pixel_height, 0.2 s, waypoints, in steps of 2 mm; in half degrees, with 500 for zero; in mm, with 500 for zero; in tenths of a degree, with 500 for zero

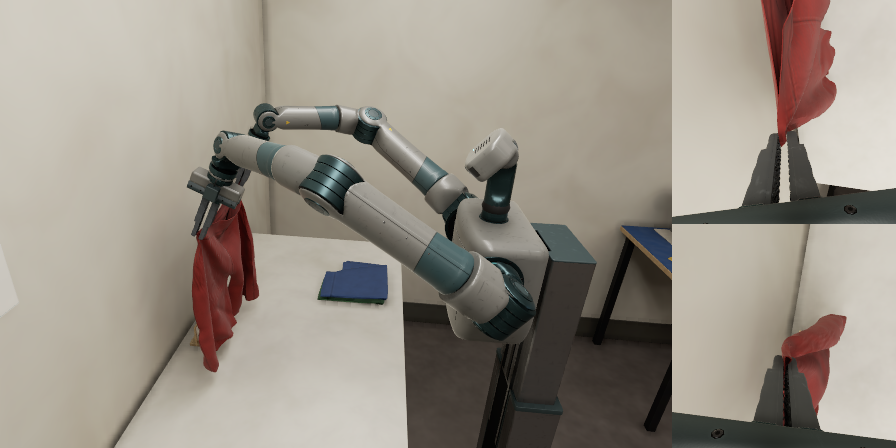R -311 541 1426, -40 91 4, 91 41 -9, 3. L -346 539 1083, -41 91 4, 91 41 -9, 10. Base. Camera 1869, 1 42 91, 100 -3 0

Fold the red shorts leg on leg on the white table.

R232186662500501505498 L193231662500500504496
